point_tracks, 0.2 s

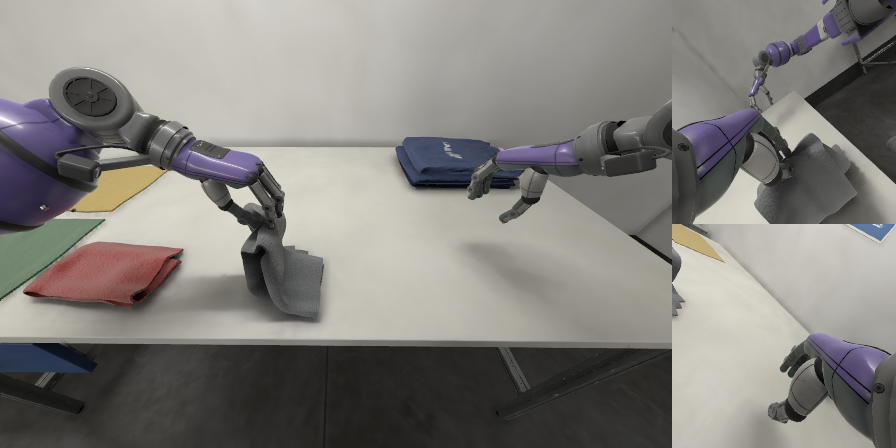R 281 -37 408, -6 67 74, -42 -69 60, 50, tips 15 14 124, 21 79 125, 4 79 125, -13 80 122. L -119 -4 357, 28 74 62, -96 21 18, 9, tips 16 -37 123, 21 -61 125, 4 -60 125, -12 -57 122. Base. Head 0 40. Camera 1169, 0 -76 -64
0: (537.4, 140.5, 0.320)
1: (506.1, 215.7, 0.387)
2: (474.3, 191.3, 0.429)
3: (0.015, 0.014, 0.124)
4: (0.021, 0.079, 0.125)
5: (0.004, 0.079, 0.125)
6: (-0.013, 0.080, 0.122)
10: (214.6, 150.1, 0.284)
11: (252.5, 222.5, 0.360)
12: (268.6, 218.6, 0.355)
13: (0.016, -0.037, 0.123)
14: (0.021, -0.061, 0.125)
15: (0.004, -0.060, 0.125)
16: (-0.012, -0.057, 0.122)
base: (0.000, 0.000, 0.000)
head: (0.000, 0.701)

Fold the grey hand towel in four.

0: (537.2, 141.1, 0.320)
1: (506.2, 216.2, 0.387)
2: (474.2, 191.6, 0.429)
5: (0.004, 0.080, 0.125)
6: (-0.013, 0.079, 0.122)
10: (204.7, 161.6, 0.293)
11: (247.7, 228.8, 0.369)
12: (258.7, 225.9, 0.365)
13: (0.018, -0.053, 0.117)
14: (0.021, -0.050, 0.121)
15: (0.004, -0.056, 0.123)
16: (-0.012, -0.056, 0.121)
